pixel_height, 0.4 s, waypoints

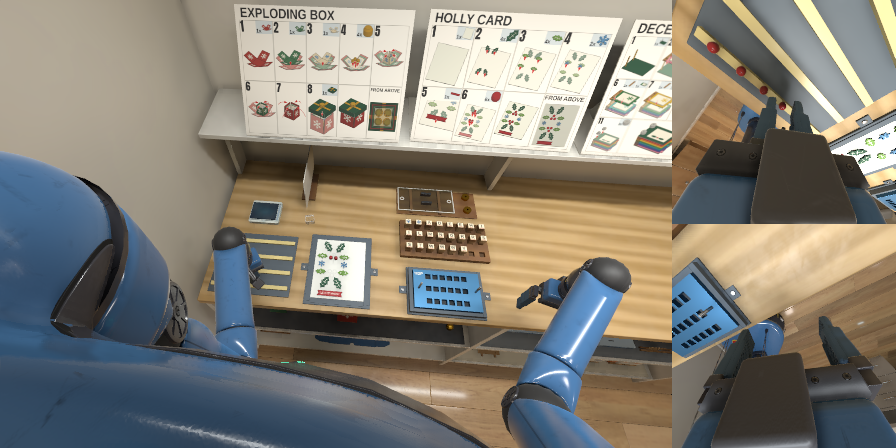R 529 803 241, 0 100 0, 92 0 -39, 94. L -251 878 357, 0 100 0, 87 0 50, 23. Base. Head 23 58. Camera 919, 0 85 53, 100 0 0

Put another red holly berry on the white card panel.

R541309117 L252280024500500500500 B500500500
